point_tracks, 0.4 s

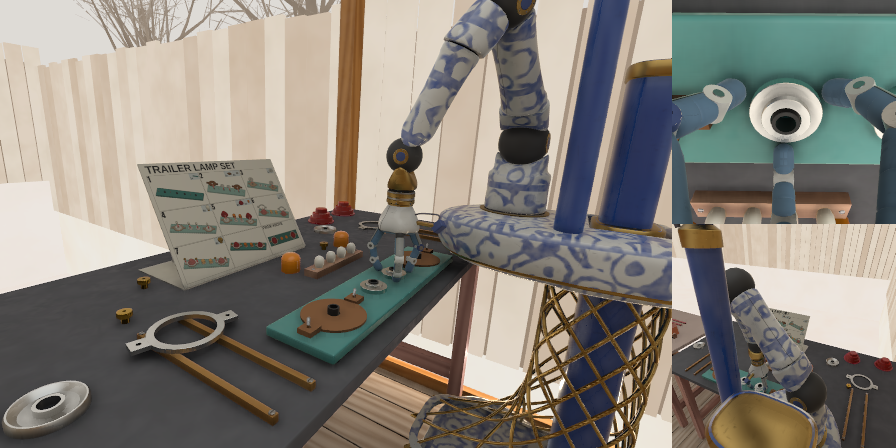R 132 101 807, -4 97 25, -90 8 -43, 62, tips 0 -39 147, 34 20 147, -34 19 147. Base. Camera 319, 3 -97 -23
0: (398.1, 216.1, 0.778)
1: (408.4, 265.6, 0.825)
2: (378.3, 270.3, 0.790)
3: (0.000, -0.039, 0.147)
4: (0.034, 0.020, 0.147)
5: (-0.034, 0.019, 0.147)
base: (0.000, 0.000, 0.000)

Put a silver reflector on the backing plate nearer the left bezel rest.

0: (397.5, 200.8, 0.777)
1: (412.4, 250.5, 0.831)
2: (372.6, 255.9, 0.783)
3: (0.000, -0.054, 0.147)
4: (0.046, 0.027, 0.147)
5: (-0.047, 0.027, 0.147)
